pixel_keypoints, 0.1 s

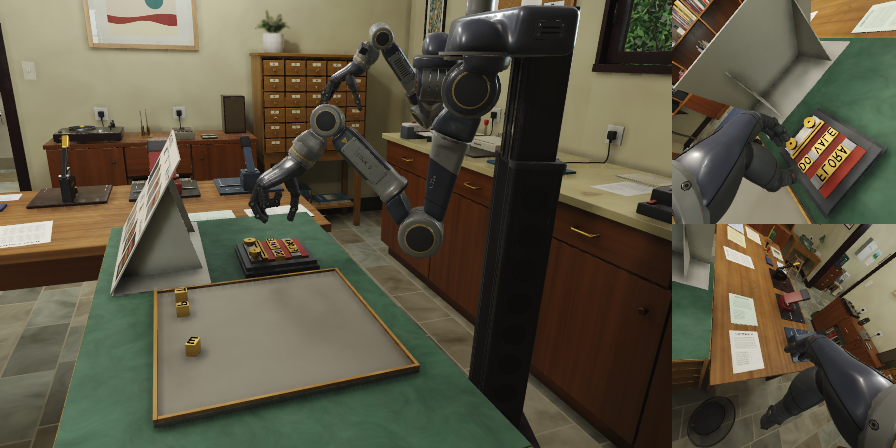R 18 -371 1519, -2 95 32, -96 -11 27, 96, tips 15 -12 123, 21 106 124, 4 106 125, -13 107 122, -28 104 102. L -129 -19 1065, 0 95 33, 100 -1 2, 41, tips 15 -19 124, 24 -75 125, 6 -74 125, -10 -40 66, -21 -40 59. Base. Camera 446, 2 -95 -32

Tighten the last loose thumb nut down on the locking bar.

R505263500t500500500 L459394466474476470445477463t500500500i500500500m500500500l500500500 B500500500
